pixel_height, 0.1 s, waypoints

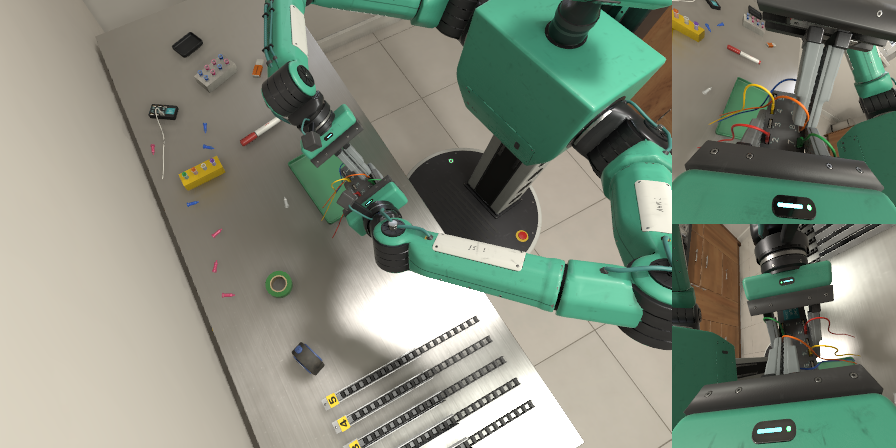R 22 726 401, 61 70 -38, -78 43 -45, 2. L 20 770 406, -25 46 85, 78 -43 46, 50. Base. Camera 988, -4 93 37, 100 4 0

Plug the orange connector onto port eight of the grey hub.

R362170256499500499498 L360178219500500500490
